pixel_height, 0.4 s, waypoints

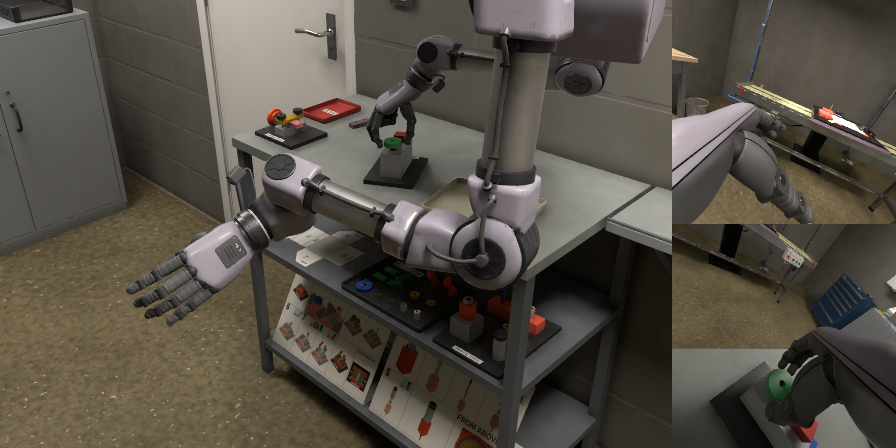R 110 634 1517, 2 100 1, -100 2 -3, 48, tips 15 15 125, 23 79 125, 5 78 125, -11 40 66, -27 38 59. L -280 558 856, -85 51 14, 24 12 96, 96, tips 15 12 123, 26 -105 124, 5 -106 125, -16 -106 122, -40 -102 103. Base. Camera 734, -2 49 87, 100 4 0

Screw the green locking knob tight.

R392138102498398501501t500500500i500500500m500501500r500500499l500500500 L157275176 B500500500
